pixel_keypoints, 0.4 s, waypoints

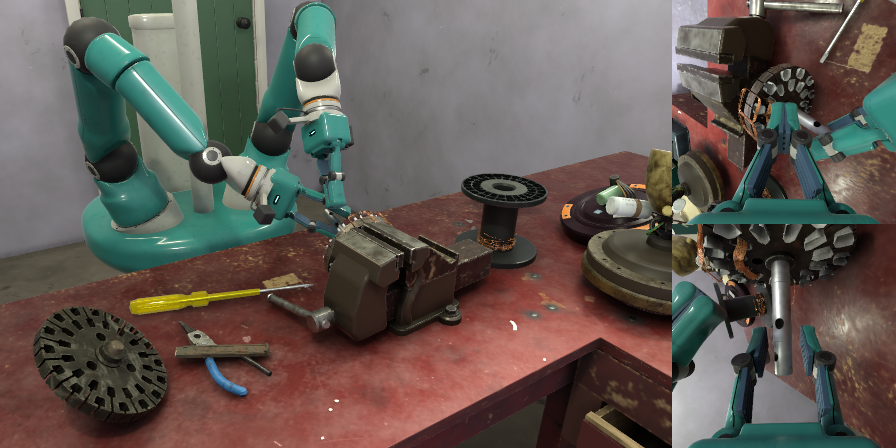R 1 -5 944, 89 42 15, -45 81 39, 33. L -1 -40 877, 14 97 -18, -59 23 77, 0. Camera 467, 1 -91 -41

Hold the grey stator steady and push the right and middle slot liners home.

R438451499503488507498502494 L485365494491474496500468492
